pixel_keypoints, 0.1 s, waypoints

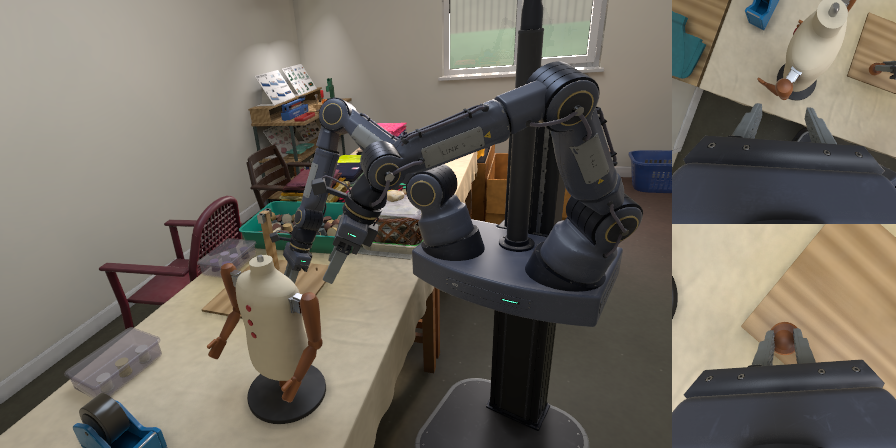R -151 189 1379, -31 92 23, -39 -35 85, 27. L -6 82 849, -39 81 44, 13 -42 90, 62. Base. Camera 816, -11 -91 -41

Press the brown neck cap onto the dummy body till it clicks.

R458512445449570450446566433 L520486501499545504492579497 B500500500
